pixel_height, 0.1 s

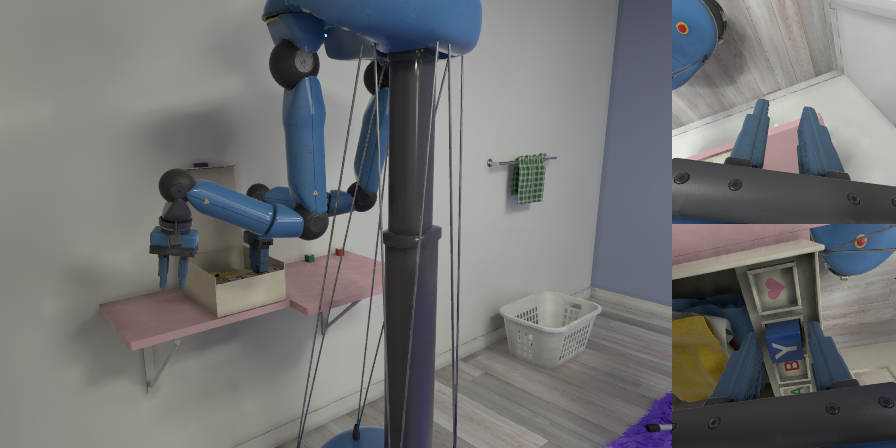R -249 437 1444, -4 100 -3, 61 0 -79, 44. L -374 345 1028, -16 98 10, -98 -15 -13, 30. Base. Camera 556, 0 21 98, 100 1 0

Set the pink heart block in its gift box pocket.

R258264120500500500500 L172281211 B500500500
